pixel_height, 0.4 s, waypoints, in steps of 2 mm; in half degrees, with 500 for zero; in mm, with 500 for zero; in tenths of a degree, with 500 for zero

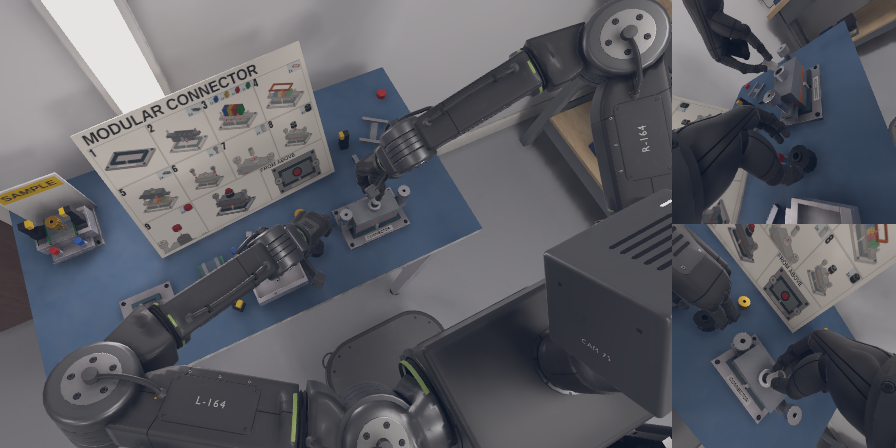R 107 748 346, 24 93 -28, -60 37 71, 6, tips 13 29 104, 19 47 105, 5 49 105, -9 35 47, -18 35 43. L -7 808 263, 0 100 0, -53 0 -85, 41, tips 13 -12 104, 20 -66 105, 6 -66 105, -8 -34 55, -18 -33 50. Base. Camera 1711, 4 94 35, 100 -4 0

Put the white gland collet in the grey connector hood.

R372194481504500499494t502515494i499492497m500492496r500499500l500500500 L315241452500500500501t500500500m500500500r500500500l500500500 B500500500
